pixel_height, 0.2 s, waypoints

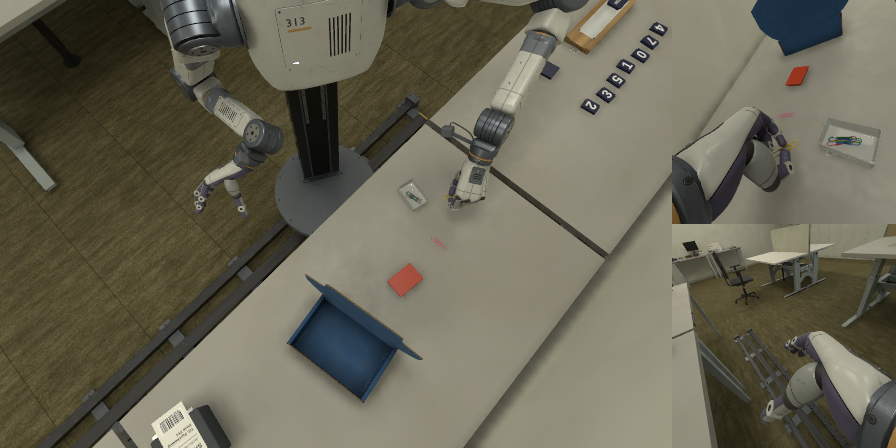R -302 898 355, -9 72 -69, -99 0 13, 96, tips 15 -12 123, 21 106 124, 4 106 125, -13 107 122, -28 104 102. L 291 960 409, -17 99 0, 13 2 99, 0, tips 17 -35 107, 19 -55 108, 7 -44 68, -10 -41 61, -21 -40 55. Base. Camera 1013, -2 94 33, 100 2 0

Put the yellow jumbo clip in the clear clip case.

R221210115 L430191054500535501500t500497499i500502499m500500500r500500500l501500501 B500500500
